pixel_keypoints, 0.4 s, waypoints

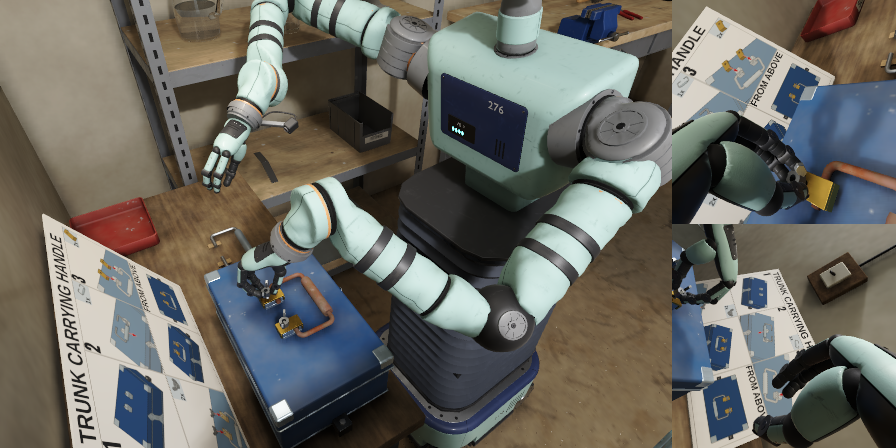R -208 -73 789, -32 86 39, -29 31 -91, 29, tips 13 19 105, 18 60 105, 3 60 105. L -115 107 715, 1 76 65, 100 -1 -1, 9, tips 13 -28 104, 20 -49 105, 5 -50 105. Base. Camera 690, -2 -76 -65

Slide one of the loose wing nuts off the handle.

R400344500391434497379442503t500500500i500500500 L406498505423580505412581504t500495499i499502499m500502499 B500500500
